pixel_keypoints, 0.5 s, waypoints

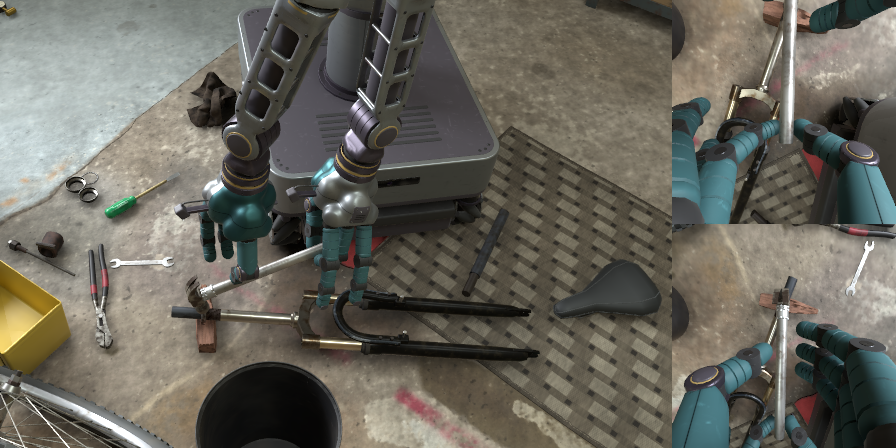R -208 73 1473, -19 65 73, -37 -74 56, 36, tips 0 -33 232, 37 31 235, 0 31 235, -37 31 234. L -36 56 1538, -30 68 67, -37 -73 58, 14, tips 0 26 231, 37 -123 232, 0 -16 234, -37 -124 232. Camera 1402, 7 -64 -76

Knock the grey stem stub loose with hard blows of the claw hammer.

R397506508402575512395547509t500501500i500499500m500499500r500500501 L499479500480533497484543502t500493498i500500500m500510496r500500500
